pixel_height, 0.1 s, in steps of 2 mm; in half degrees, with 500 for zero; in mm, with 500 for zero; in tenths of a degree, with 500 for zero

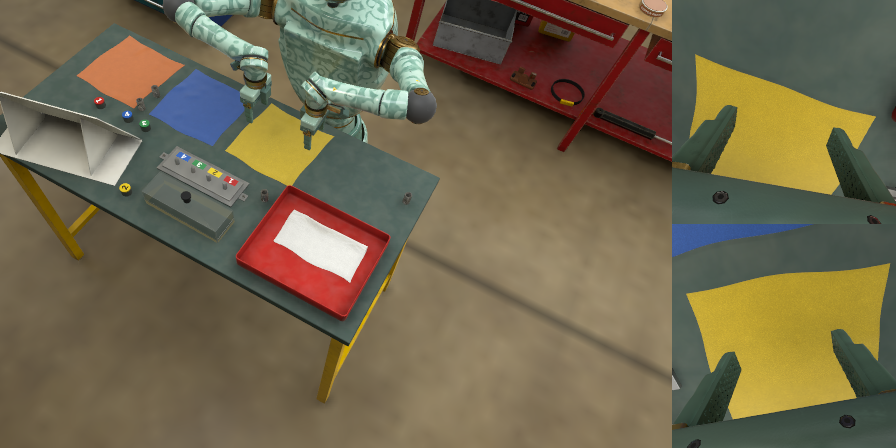R -136 1303 1200, 0 100 1, 45 -1 89, 80. L 49 1303 1105, 1 100 2, -44 2 -90, 80. Base. Camera 2271, 8 85 52, 100 -9 0

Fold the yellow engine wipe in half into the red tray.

R256110481500501500500 L312136481500501500500 B500500500
